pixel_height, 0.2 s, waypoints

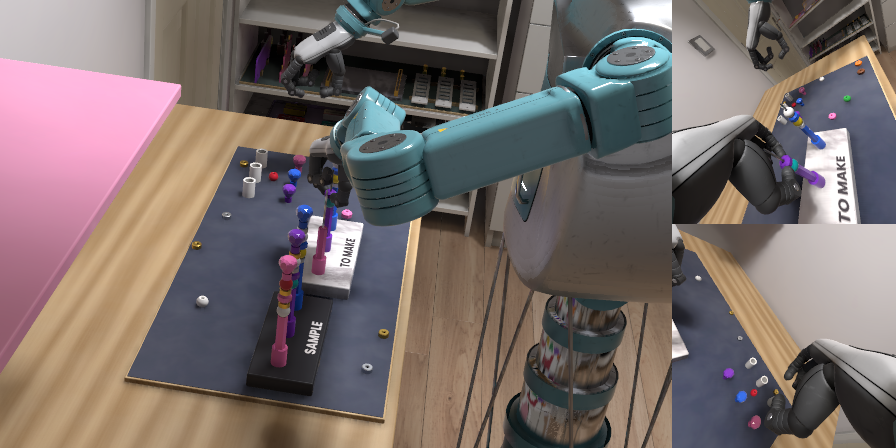R 36 767 1802, 0 100 0, -98 0 -22, 14, tips 17 26 107, 17 67 107, 6 43 74. L 70 819 1533, -2 100 4, 54 4 -84, 6, tips 18 -31 107, 18 -60 108, 6 -45 64. Base. Camera 939, 5 49 87, 99 -10 0

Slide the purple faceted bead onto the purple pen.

R310099171500500500501t500499500i500500500m500500499 L326199121500500500501t500502500i500499500m500500500 B500500500
